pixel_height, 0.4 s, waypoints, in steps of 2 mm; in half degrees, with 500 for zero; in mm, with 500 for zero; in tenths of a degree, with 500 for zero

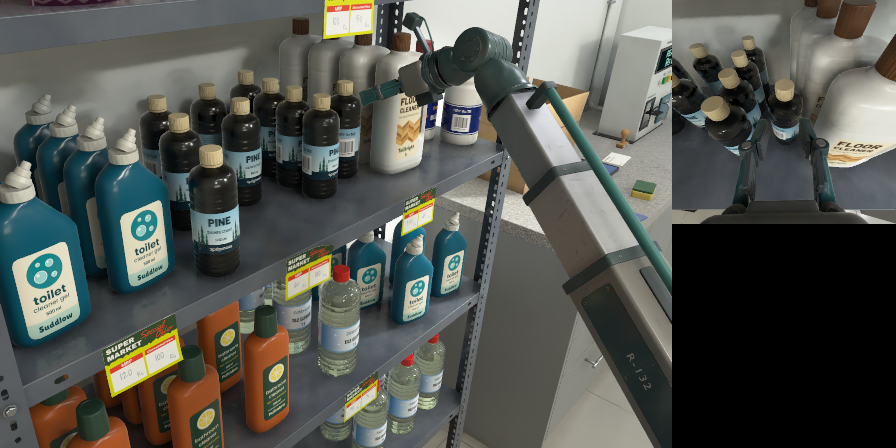R 85 304 1098, -66 47 59, 66 0 75, 39. Base. Camera 1756, 2 46 89, 100 -3 0

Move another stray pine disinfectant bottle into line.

R344085726501498501500
